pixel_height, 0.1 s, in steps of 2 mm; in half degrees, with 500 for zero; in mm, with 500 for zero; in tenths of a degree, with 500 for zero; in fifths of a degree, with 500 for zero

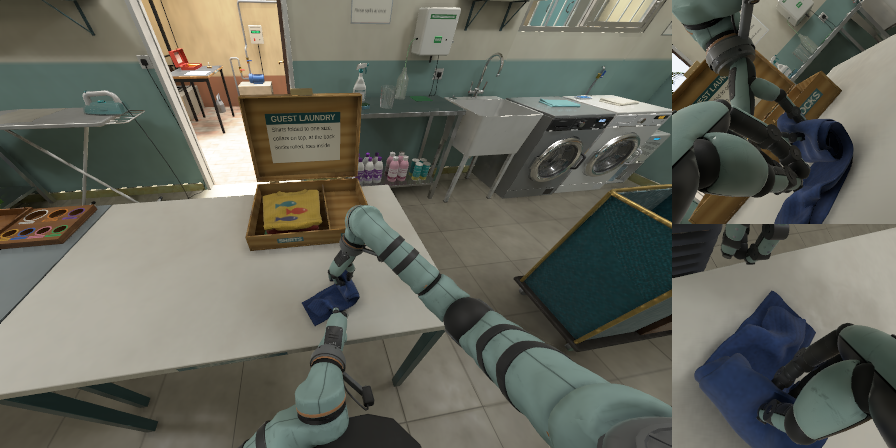R 35 546 361, 25 96 12, -87 28 -41, 5, tips 14 31 103, 17 49 105, 1 48 104. L 17 541 238, 6 85 53, -10 53 -84, 0, tips 11 -40 104, 21 -41 103, 2 -44 106. Base. Head -9 37. Camera 1410, 1 68 74, 100 -1 0

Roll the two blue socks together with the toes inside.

R340281433505499488495t505538476i499473485m503487494 L339321435t499503501i500499501m499501500 B500500500 E500500
